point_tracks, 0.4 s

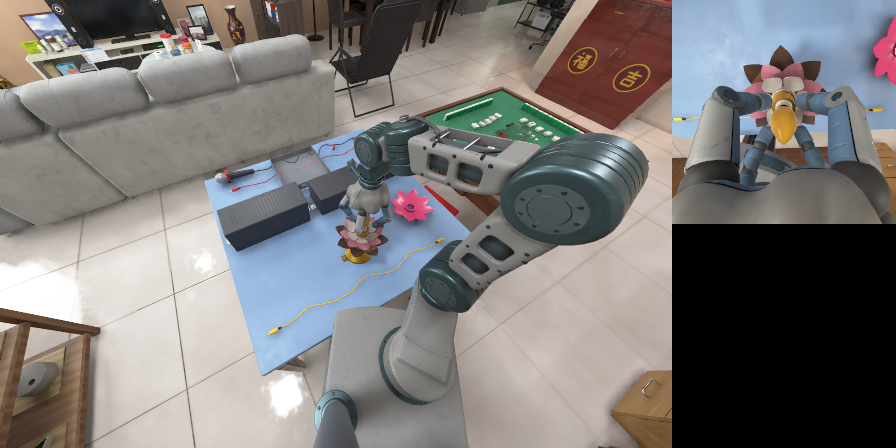R 82 -11 662, 0 56 83, 94 28 -19, 50, tips 0 -34 157, 34 0 157, 0 34 157, -34 0 157. Base. Head 8 56. Camera 746, 0 -56 -83
0: (367.7, 191.7, 0.563)
1: (351.6, 215.9, 0.669)
2: (374.3, 222.4, 0.656)
3: (0.000, -0.034, 0.157)
4: (0.034, 0.000, 0.157)
5: (0.000, 0.034, 0.157)
6: (-0.034, 0.000, 0.157)
base: (0.000, 0.000, 0.000)
head: (0.138, 0.977)

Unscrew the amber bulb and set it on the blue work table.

0: (367.8, 191.7, 0.563)
1: (357.1, 217.5, 0.665)
2: (368.7, 220.8, 0.659)
3: (0.000, -0.019, 0.157)
4: (0.019, 0.000, 0.157)
5: (0.000, 0.018, 0.158)
6: (-0.019, 0.000, 0.158)
head: (0.136, 0.975)
